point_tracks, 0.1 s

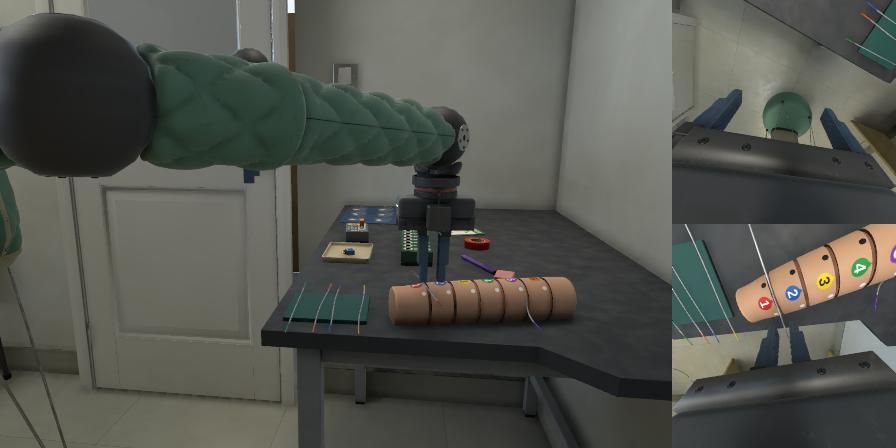R 148 77 775, 0 98 21, 100 1 -3, 16. L -176 -105 1054, 0 98 21, 6 21 -97, 110. Camera 1112, 0 -98 -21
0: (434.2, 195.7, 0.749)
1: (419.2, 272.4, 0.776)
2: (442.6, 272.6, 0.775)
10: (249.2, 114.4, 1.028)
11: (247.8, 176.7, 0.991)
12: (254.1, 169.4, 1.118)

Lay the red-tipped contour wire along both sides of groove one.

0: (433.2, 194.2, 0.756)
1: (418.3, 269.3, 0.787)
2: (441.6, 271.5, 0.776)
10: (249.3, 114.5, 1.028)
11: (248.0, 176.8, 0.991)
12: (254.3, 169.5, 1.118)
